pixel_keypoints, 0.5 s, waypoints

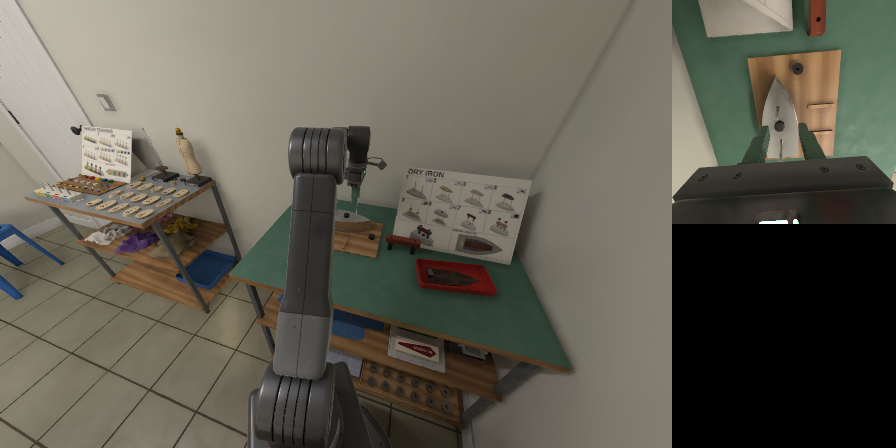R 76 -103 872, -1 80 60, -28 57 -77, 41. Camera 603, 0 -80 -60

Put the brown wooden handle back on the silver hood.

R555430416551468431550483415
